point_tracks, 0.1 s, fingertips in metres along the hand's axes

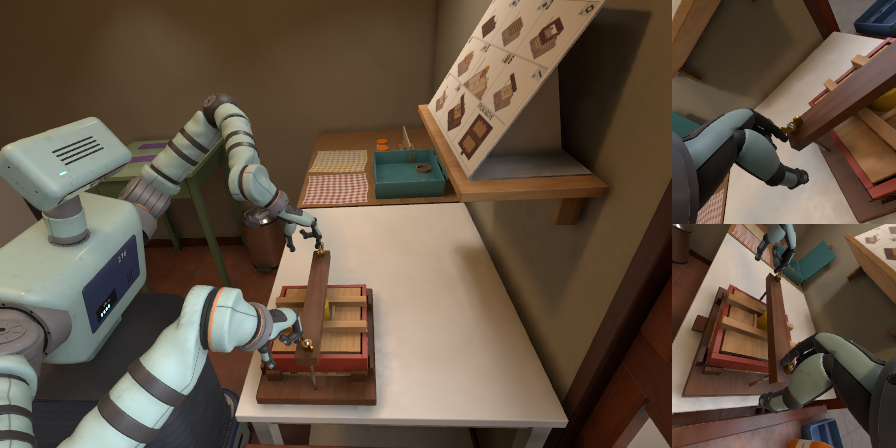R -87 213 602, 8 83 55, 63 -47 62, 31, tips 13 7 105, 13 67 105, 5 36 62. L -72 53 844, 8 83 55, -99 13 -5, 31, tips 12 -8 105, 13 -66 106, 5 -37 62. Base. Camera 1455, -8 -83 -55
0: (271.4, 297.7, 0.536)
1: (273.1, 358.8, 0.586)
2: (294.7, 337.9, 0.618)
3 thumb: (0.013, 0.007, 0.105)
4 index: (0.013, 0.067, 0.105)
5 middle: (0.005, 0.036, 0.062)
10: (297.8, 201.6, 0.778)
11: (294.2, 246.5, 0.843)
12: (315.5, 243.6, 0.846)
13 thumb: (0.012, -0.008, 0.105)
14 index: (0.013, -0.066, 0.106)
15 middle: (0.005, -0.037, 0.062)
base: (0.000, 0.000, 0.000)

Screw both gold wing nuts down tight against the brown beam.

0: (280.0, 293.8, 0.542)
1: (280.4, 355.0, 0.592)
2: (302.3, 333.7, 0.625)
4 index: (0.014, 0.070, 0.105)
10: (303.6, 202.0, 0.776)
11: (298.8, 247.2, 0.840)
12: (321.6, 244.1, 0.843)
13 thumb: (0.012, -0.007, 0.105)
14 index: (0.011, -0.073, 0.106)
15 middle: (0.005, -0.036, 0.062)
